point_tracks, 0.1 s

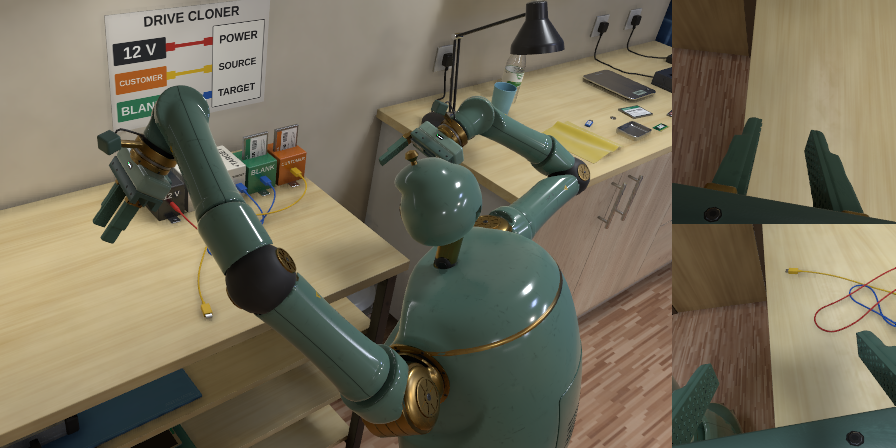R 140 -102 1430, -76 63 -17, -61 -59 53, 110. L -353 4 1056, -59 79 19, -50 -54 68, 36. Base. Camera 938, 12 -81 -57
0: (444.6, 139.1, 1.451)
1: (423.4, 191.8, 1.396)
2: (382.1, 157.0, 1.464)
10: (147.2, 162.7, 1.033)
11: (100.4, 215.8, 1.075)
12: (110.5, 235.5, 1.037)
base: (0.000, 0.000, 0.000)

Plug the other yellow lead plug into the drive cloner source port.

0: (444.5, 139.1, 1.450)
1: (423.3, 191.8, 1.395)
2: (382.0, 157.0, 1.464)
10: (146.8, 163.1, 1.033)
11: (100.1, 216.2, 1.075)
12: (110.2, 235.9, 1.037)
base: (0.004, -0.030, 0.090)
